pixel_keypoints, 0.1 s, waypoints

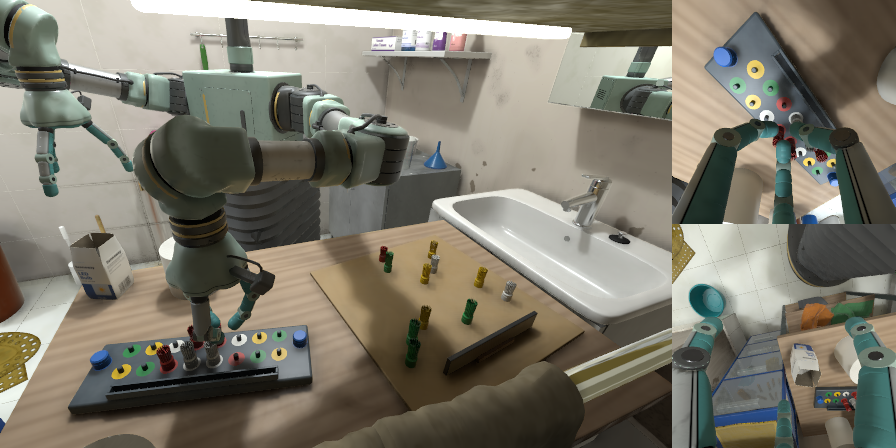R -498 -99 592, -3 88 48, 92 21 -32, 142, tips 0 -82 147, 71 41 147, -71 41 147. L -162 144 431, -3 88 48, 2 48 -88, 16, tips 0 16 145, 14 -8 145, -13 -8 145. Base. Camera 413, 3 -88 -48

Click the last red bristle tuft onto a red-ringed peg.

R219325500218413499273432499 L443500662444610638451583645t500504501i503498501m495498501 B500500499
